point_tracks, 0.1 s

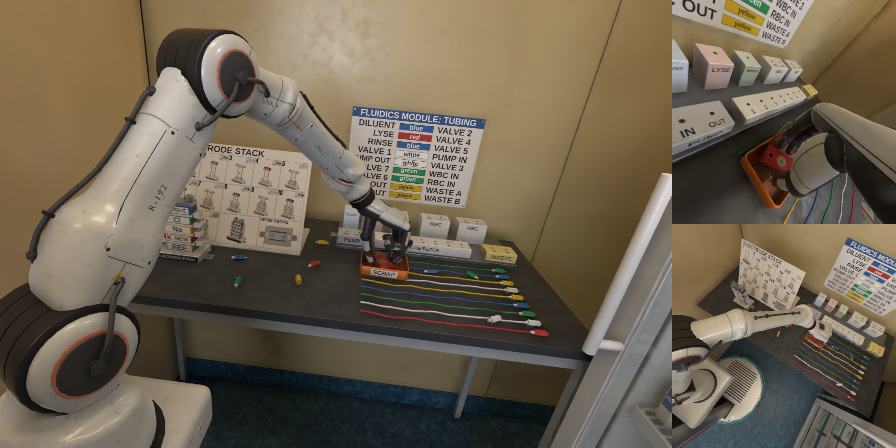R 126 89 993, -3 91 41, 94 -11 33, 42, tips 21 39 177, 31 102 180, 5 102 182, -14 57 94, -30 55 85. Base. Camera 500, 9 -92 -39
0: (384.4, 215.1, 0.944)
1: (370.3, 256.7, 0.983)
2: (390.3, 253.5, 1.003)
3: (0.021, 0.039, 0.177)
4: (0.031, 0.102, 0.180)
5: (0.005, 0.102, 0.182)
6: (-0.014, 0.057, 0.094)
7: (-0.030, 0.055, 0.085)
base: (0.000, 0.000, 0.000)

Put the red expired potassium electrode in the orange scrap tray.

0: (385.5, 207.8, 0.936)
1: (369.0, 250.3, 0.973)
2: (393.6, 246.6, 0.998)
3: (0.021, 0.029, 0.176)
4: (0.032, 0.108, 0.179)
5: (0.008, 0.108, 0.179)
6: (-0.014, 0.057, 0.093)
7: (-0.030, 0.056, 0.085)
